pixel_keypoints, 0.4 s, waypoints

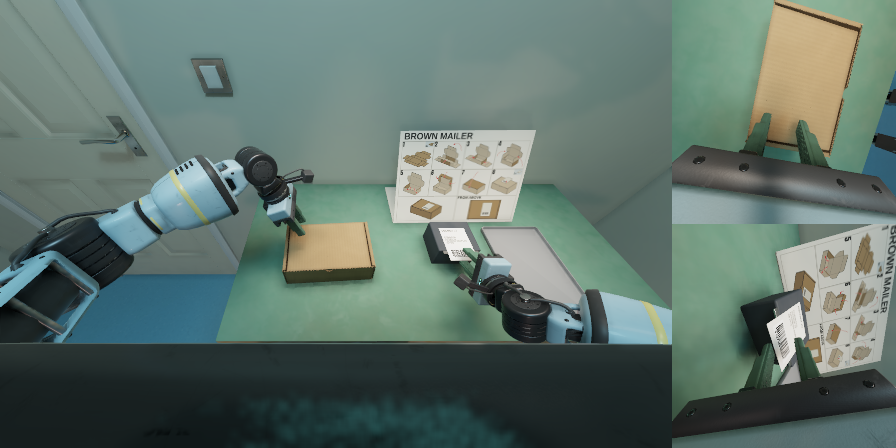R 352 91 617, 2 -38 93, 0 -93 -38, 29. L -97 4 631, 34 60 73, 6 76 -65, 36. Base. Head 0 50. Camera 619, 0 -65 -76

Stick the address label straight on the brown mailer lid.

R656585504627552498630537510 L441456500 B500500500
